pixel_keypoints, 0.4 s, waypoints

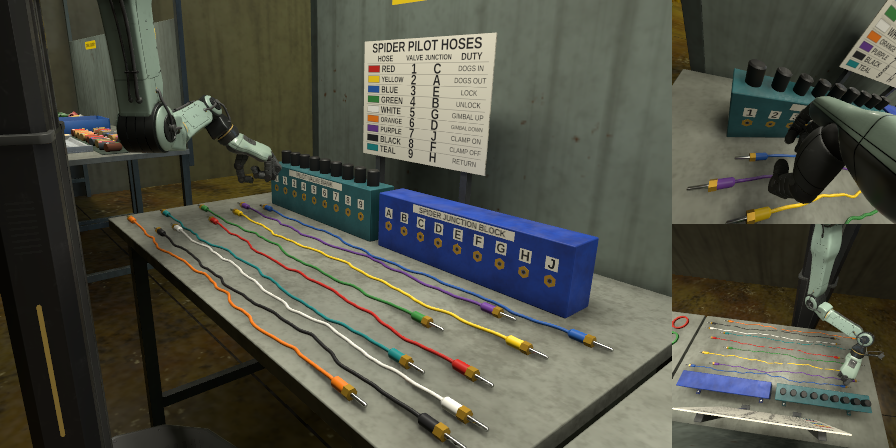R -228 -121 1508, 2 87 49, 99 -7 9, 17, tips 22 31 129, 23 82 130, 8 52 90, -13 48 80. Base. Camera 415, 0 -96 -29

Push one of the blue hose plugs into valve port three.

R422404519422458523433457521t500500500i499500500m500500500r500500500 B500500500
